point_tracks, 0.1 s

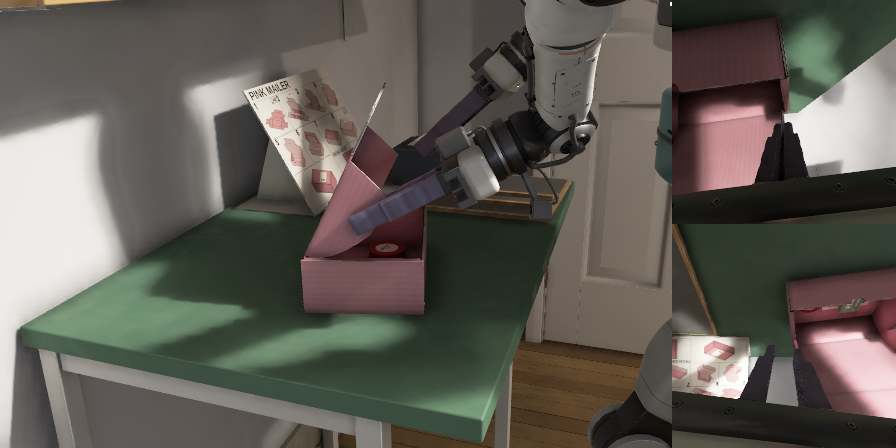R 138 -118 1044, -69 63 36, -34 16 -93, 28. L 31 -4 850, -86 44 26, -11 34 -94, 3. Camera 1200, -5 -94 -33
0: (488.5, 88.1, 1.001)
1: (430.5, 143.5, 1.067)
2: (423.6, 145.3, 1.022)
10: (449.7, 175.0, 0.819)
11: (360.0, 223.1, 0.839)
12: (361.4, 217.0, 0.861)

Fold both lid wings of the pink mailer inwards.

0: (483.5, 71.9, 1.003)
1: (431.5, 132.0, 1.072)
2: (419.7, 130.6, 1.027)
10: (449.6, 175.5, 0.820)
11: (359.6, 223.5, 0.838)
12: (361.1, 217.0, 0.862)
